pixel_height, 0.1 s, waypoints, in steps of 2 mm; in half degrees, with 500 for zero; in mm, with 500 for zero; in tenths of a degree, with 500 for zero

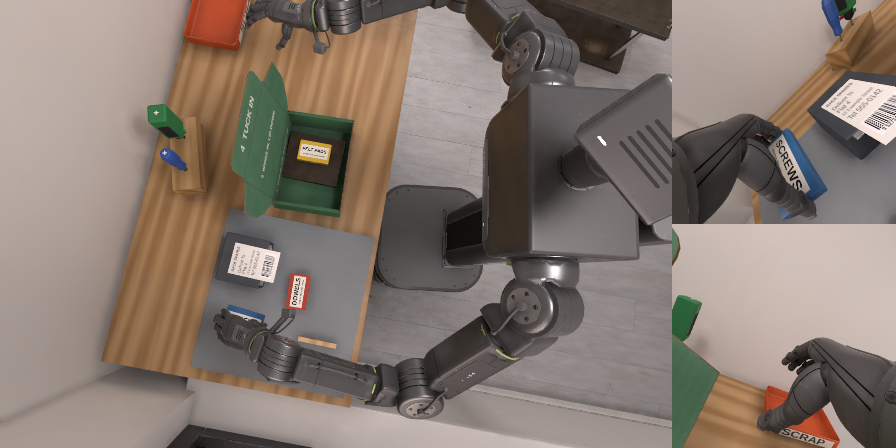R -150 841 552, -59 80 -10, -77 -52 36, 68, tips 13 -1 104, 18 80 106, 4 80 106, -11 80 102, -23 78 91. L -197 921 -103, -10 99 5, 95 11 -31, 81, tips 14 11 103, 18 -89 104, 3 -86 105, -10 -86 102, -24 -82 88. Base. Camera 1865, 2 99 13, 100 -2 0

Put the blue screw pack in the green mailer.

R264033512500500500499t500500500m500500500l499503499 L261301474505522506491t499487503i500507502m500507500r500504500l500499500 B500500500
